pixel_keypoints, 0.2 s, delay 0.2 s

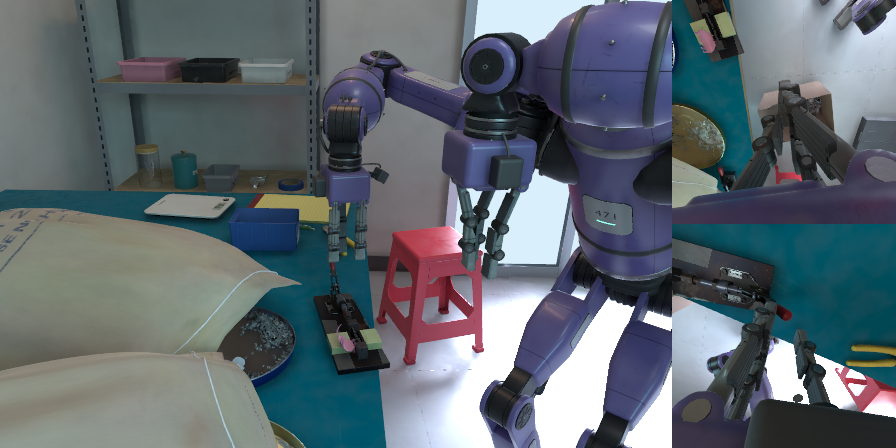R 16 46 1050, -1 93 36, -23 -36 91, 30. L 188 42 702, -1 93 37, 98 -6 18, 4. Camera 528, 1 -93 -37

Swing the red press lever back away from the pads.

R505463532507551532501536530 L650451488648575494632582483
